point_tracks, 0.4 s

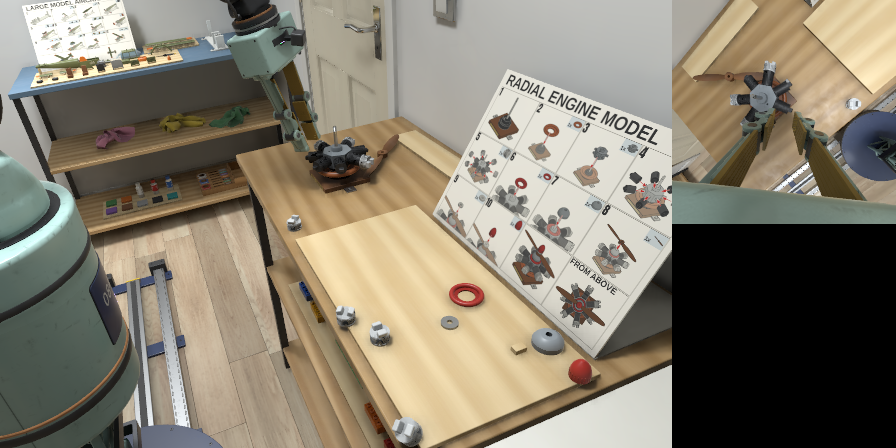R -67 -190 1105, 33 76 55, -46 64 -61, 36. Camera 1353, -9 -84 -53
0: (281.9, 82.9, 1.039)
1: (310.0, 127.3, 1.123)
2: (296.9, 141.4, 1.088)

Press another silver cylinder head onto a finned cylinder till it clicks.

0: (295.7, 93.7, 0.983)
1: (311.8, 138.1, 1.082)
2: (297.5, 153.1, 1.049)
